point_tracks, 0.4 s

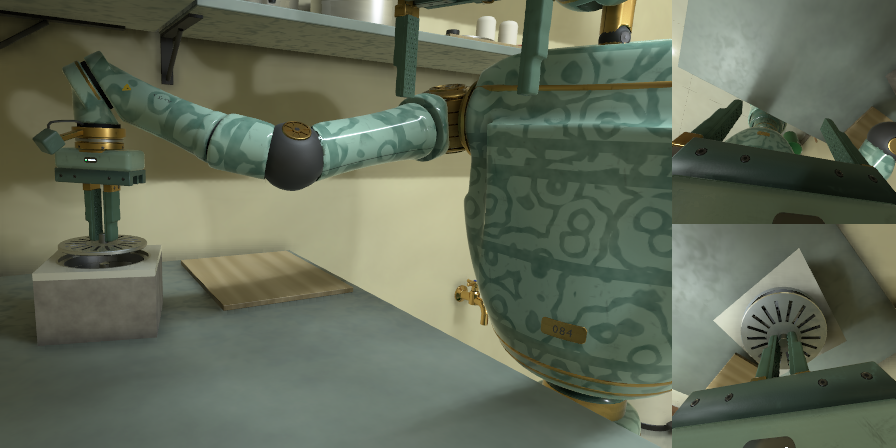R -341 12 729, -5 98 19, -99 -7 10, 13. L 113 -127 447, -4 98 18, -74 -15 65, 110. Camera 1116, 4 -98 -18
0: (99.2, 148.6, 0.706)
1: (113.3, 231.8, 0.727)
2: (92.2, 230.3, 0.730)
10: (472.6, -63.4, 0.425)
11: (400.9, 84.0, 0.489)
12: (533.2, 78.9, 0.404)

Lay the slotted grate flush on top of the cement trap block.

0: (100.2, 162.5, 0.710)
1: (110.0, 244.6, 0.731)
2: (97.2, 243.7, 0.733)
10: (473.0, -63.4, 0.425)
11: (401.2, 84.0, 0.489)
12: (533.5, 78.8, 0.404)
